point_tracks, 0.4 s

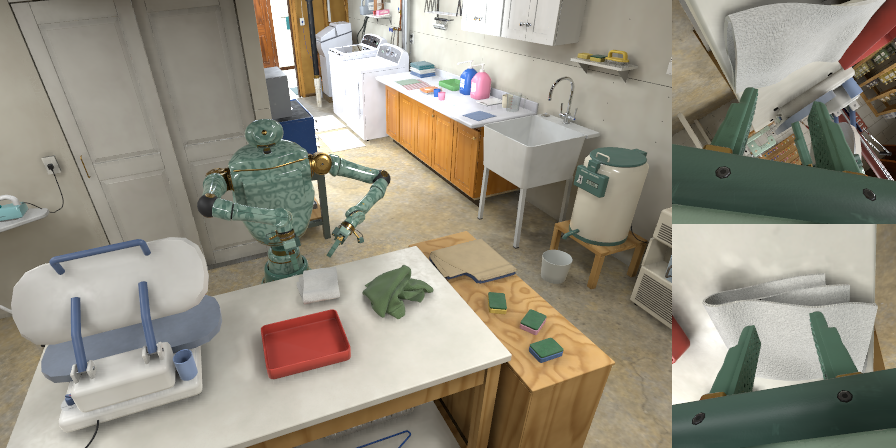R -170 171 1794, 23 93 29, -22 -24 94, 44. L -24 129 1898, -54 80 -28, 12 -25 -96, 45. Base. Camera 1162, -8 -86 -51
0: (286.6, 237.5, 1.758)
1: (295.2, 266.5, 1.763)
2: (293.1, 261.4, 1.824)
10: (344.0, 230.4, 1.931)
11: (330.4, 250.9, 1.867)
12: (328.7, 253.6, 1.929)
base: (0.000, 0.000, 0.000)

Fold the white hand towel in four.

0: (294.8, 242.5, 1.726)
1: (303.2, 271.4, 1.747)
2: (300.6, 264.2, 1.805)
10: (338.6, 229.3, 1.944)
11: (327.0, 249.8, 1.873)
12: (325.7, 253.6, 1.934)
